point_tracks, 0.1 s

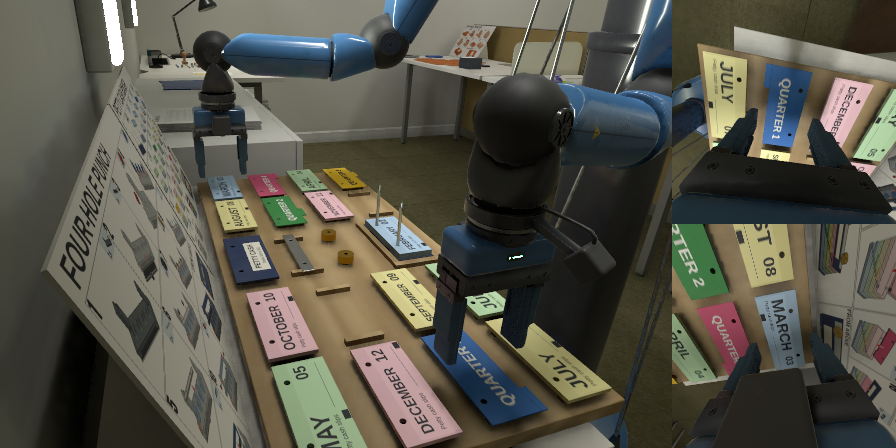R -231 -112 970, -3 91 41, -94 11 -32, 71. L 148 117 488, -2 91 41, -94 12 -32, 71. Base. Camera 372, 3 -91 -41
0: (217.2, 108.1, 0.921)
1: (244.0, 166.1, 0.985)
2: (198.4, 169.5, 0.956)
10: (499.1, 231.5, 0.438)
11: (440.8, 346.6, 0.473)
12: (516.3, 329.4, 0.502)
base: (0.000, 0.000, 0.000)

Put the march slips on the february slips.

0: (217.9, 113.5, 0.925)
1: (244.5, 171.0, 0.988)
2: (199.1, 174.5, 0.959)
